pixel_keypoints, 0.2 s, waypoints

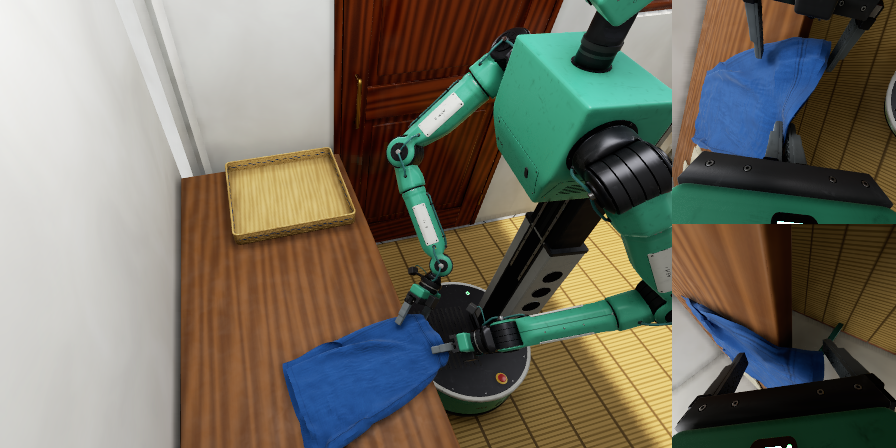R 234 312 1260, -45 89 10, 66 26 70, 108. L 299 373 1174, -74 36 57, 66 26 70, 5. Base. Camera 1944, 1 -67 -75

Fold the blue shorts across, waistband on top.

R587600494558647494579652494 L637674500600686497598686503 B500500500
